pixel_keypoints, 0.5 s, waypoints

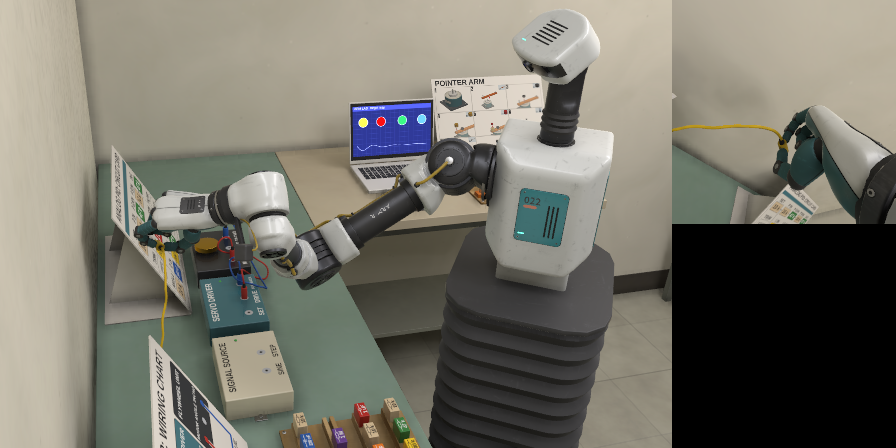R -306 38 1259, -53 52 67, -85 -29 -44, 3, tips 18 34 106, 20 58 108, 7 45 63, -10 43 56, -22 42 51. Base. Camera 977, 4 -89 -46

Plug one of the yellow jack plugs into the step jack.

R369459460341523457331517458t500505498i500494496m500500499r500500500l500500500 B500500500
